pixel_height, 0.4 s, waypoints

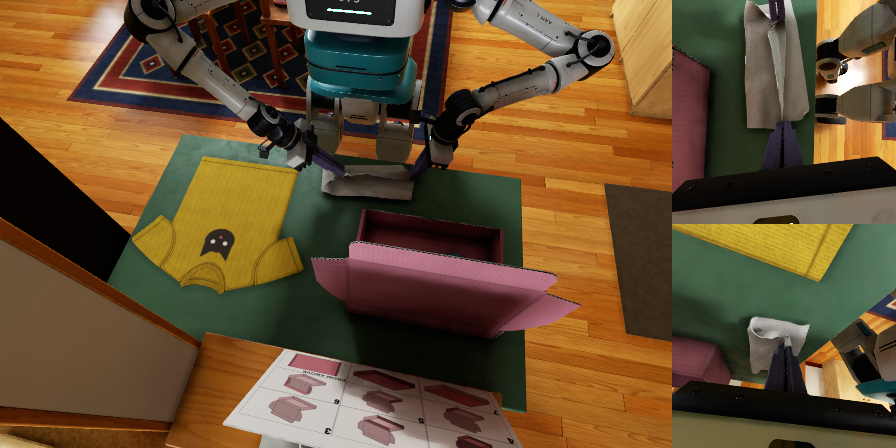R -34 871 659, 67 74 -2, 3 0 100, 2. L 173 876 635, -28 96 1, 3 0 100, 2. Base. Camera 903, -4 87 49, 100 5 0

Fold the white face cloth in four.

R334169053500500500498 L413174045500500500498
